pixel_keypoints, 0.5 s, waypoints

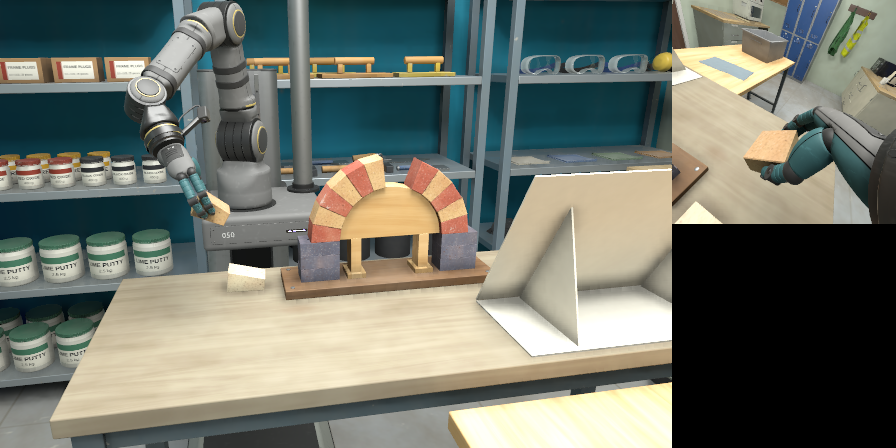R -213 -31 868, 43 83 37, 22 30 -93, 44, tips 12 9 104, 17 66 105, 3 66 105. Base. Camera 423, -1 -95 -30

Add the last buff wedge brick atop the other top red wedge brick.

R484243465471357446477364459t502528493i500483497m501488497 B500500500
